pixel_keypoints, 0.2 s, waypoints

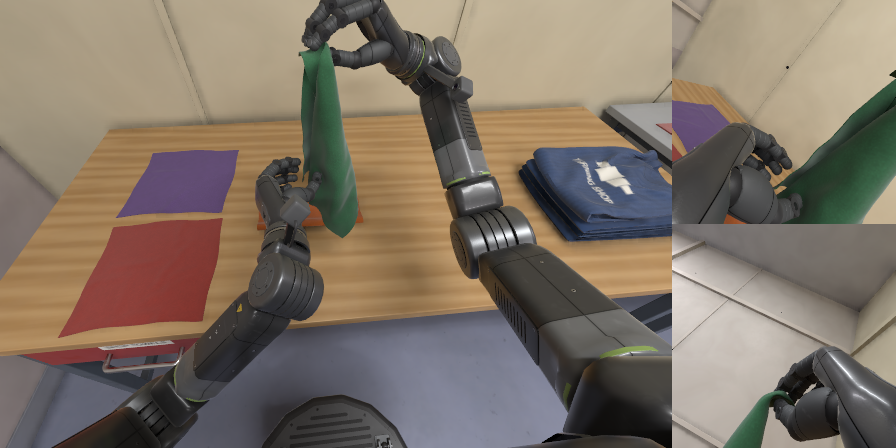R -21 -221 367, -88 46 -12, -18 -55 -82, 0, tips 16 47 121, 21 60 126, 4 57 124, -13 54 122, -28 56 109. L -54 -90 495, 48 -55 68, 85 48 -21, 29, tips 15 -26 124, 21 -69 125, 4 -71 125, -13 -69 122, -27 -71 110. Base. Head -6 49. Camera 1388, 0 -63 -77

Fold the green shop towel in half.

R562190500484254500481230500t502513494i499487496m500496498r500500500l500500500 L425477497480431499459415497t500501500i500501500m500501500r500504500l500504500 B500500500
